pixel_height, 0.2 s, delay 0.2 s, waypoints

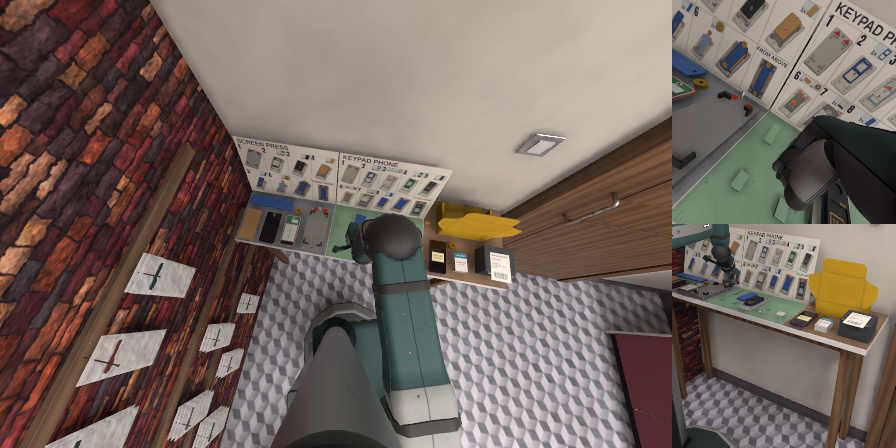R 50 927 302, -22 97 4, 18 0 98, 0, tips 21 44 81, 18 48 125, 6 43 74. Base. Head 85 69. Camera 988, 0 93 36, 100 0 0

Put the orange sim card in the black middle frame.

R351235061501500500500t501501500i499501500m500500500 B500500500 E495500
